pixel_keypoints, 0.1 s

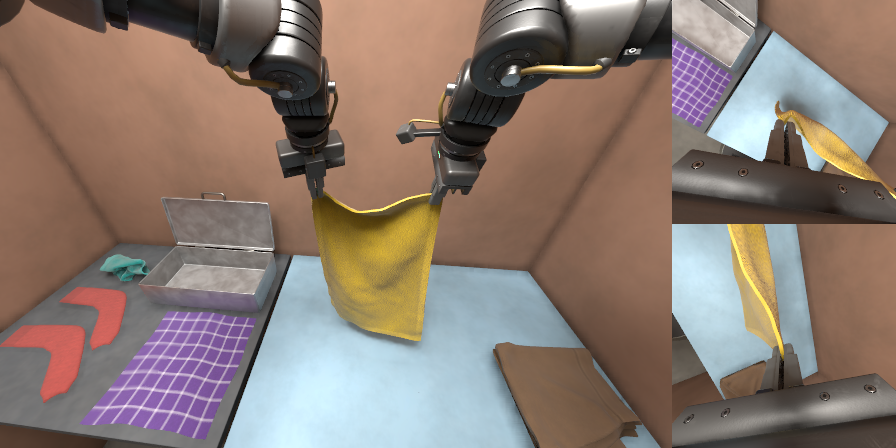R 198 -55 486, 4 54 84, 9 -84 54, 3. L -41 -68 504, 3 58 81, 96 -24 13, 3. Base. Head 6 34. Camera 1640, 0 -82 -57

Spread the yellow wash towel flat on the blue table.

R621386490598463496598453489 L473375490486447493472452492 B500500500
